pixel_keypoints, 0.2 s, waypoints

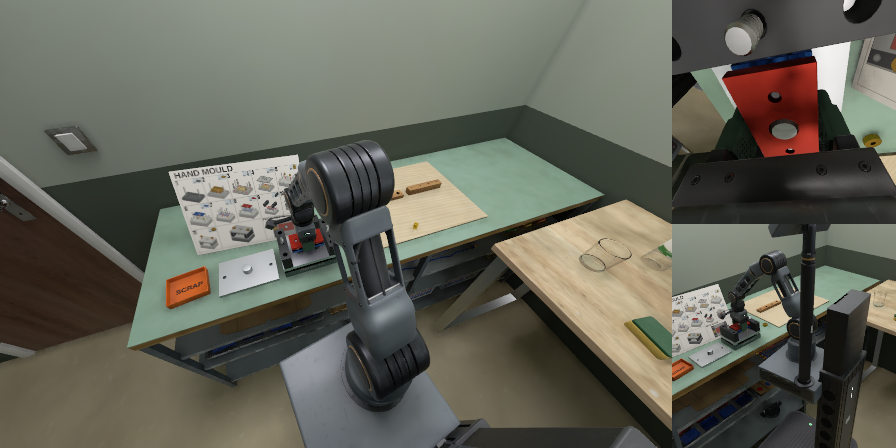R -101 54 766, 0 68 73, -33 -69 64, 58. Base. Head -28 48. Camera 696, 0 -67 -74

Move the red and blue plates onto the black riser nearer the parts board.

R464480485471530491466508483
